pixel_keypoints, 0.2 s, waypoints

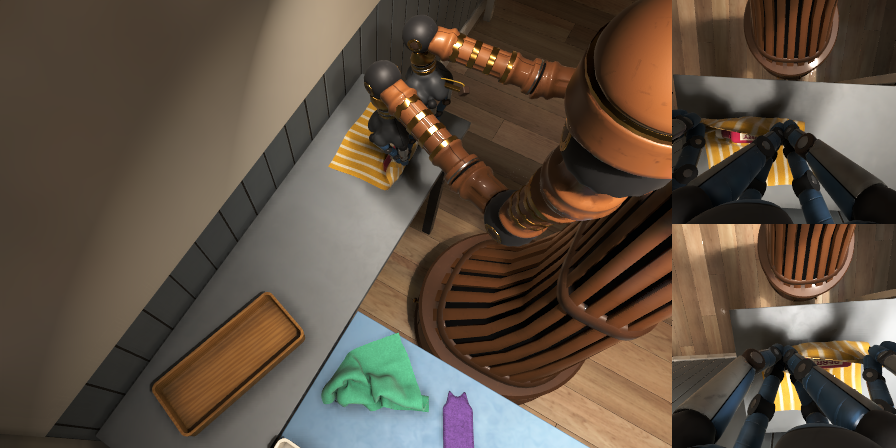R 257 -292 1450, 23 50 83, -96 24 12, 5, tips 0 -12 183, 8 0 183, 2 13 182, -8 -1 183. L 175 -180 1405, 26 48 84, 25 80 -54, 6, tips 0 11 184, 7 -1 182, 1 -14 182, -8 0 183. Base. Camera 1347, -6 -41 -91

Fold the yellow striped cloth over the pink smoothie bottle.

R579287512586333512580336511t500519489i476500487m498478487r524501487 L547348513555395514553387511t500479489i477501489m499522487r523499488 B500500500
